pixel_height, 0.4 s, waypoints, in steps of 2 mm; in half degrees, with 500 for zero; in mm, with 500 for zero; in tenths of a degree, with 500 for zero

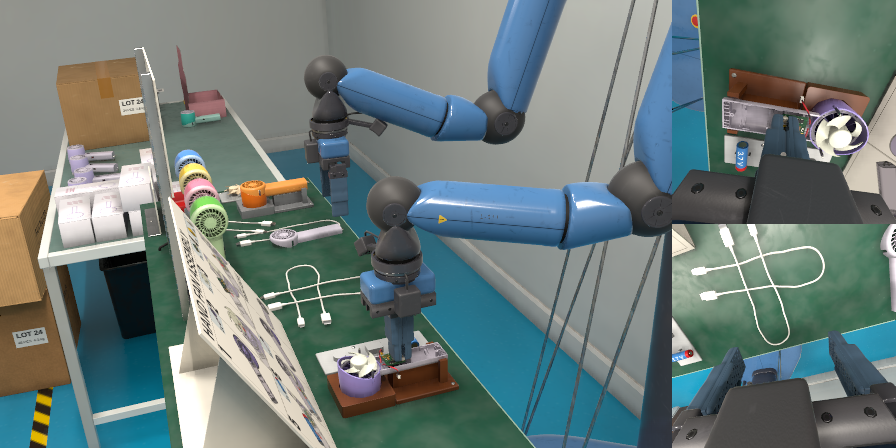R -33 467 1203, 0 100 0, -19 0 98, 94. L 55 571 861, 0 100 0, -96 0 -29, 4. Base. Camera 1398, -3 39 92, 100 6 0

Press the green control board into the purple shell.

R334198465 L399353408500500500496 B500500500
